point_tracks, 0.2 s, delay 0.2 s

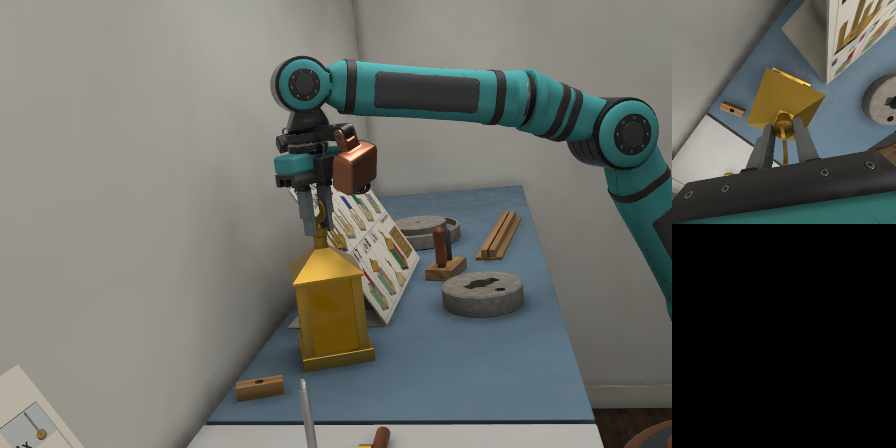R -28 3 1059, 12 97 21, 71 -23 66, 26. Camera 445, -13 -97 -21
0: (307.8, 150.8, 1.034)
1: (307.1, 228.3, 1.044)
2: (328.1, 221.5, 1.074)

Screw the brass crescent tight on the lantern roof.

0: (307.9, 151.3, 1.034)
1: (311.9, 225.6, 1.063)
2: (323.8, 225.0, 1.056)
